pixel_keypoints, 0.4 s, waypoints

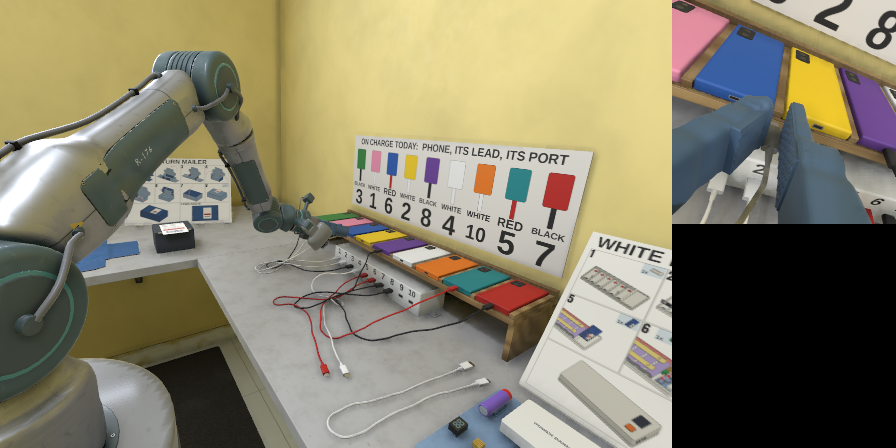R 22 21 990, 82 19 54, 52 16 -84, 10. Base. Camera 426, 4 -96 -28

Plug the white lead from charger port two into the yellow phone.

R483506511516506505519508512 B500500500
